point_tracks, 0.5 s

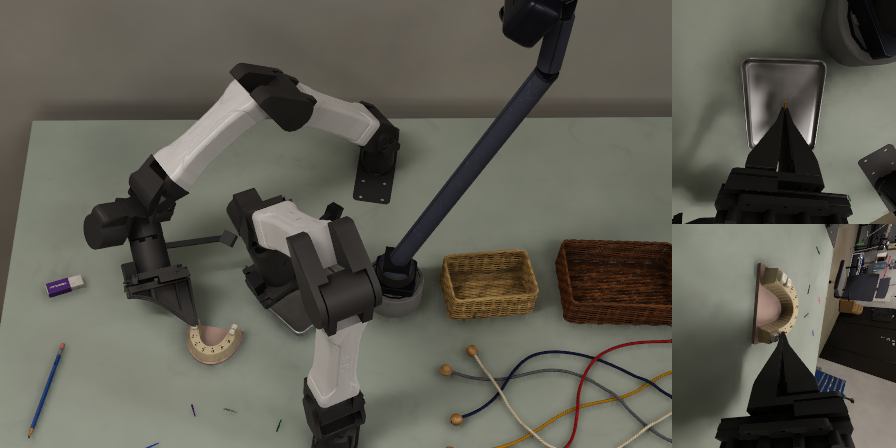R -233 155 1830, 24 97 -5, 29 -12 -95, 0. L -44 96 1888, 16 49 86, 57 67 -49, 2. Camera 2385, 5 -63 -77
0: (175.0, 246.3, 1.836)
1: (191.1, 317.8, 1.840)
2: (193.1, 317.3, 1.821)
10: (295.1, 246.3, 1.785)
11: (312.4, 284.6, 1.882)
12: (305.1, 275.5, 1.893)

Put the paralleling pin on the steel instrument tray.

10: (295.0, 254.4, 1.801)
11: (311.9, 291.8, 1.898)
12: (305.2, 283.2, 1.909)
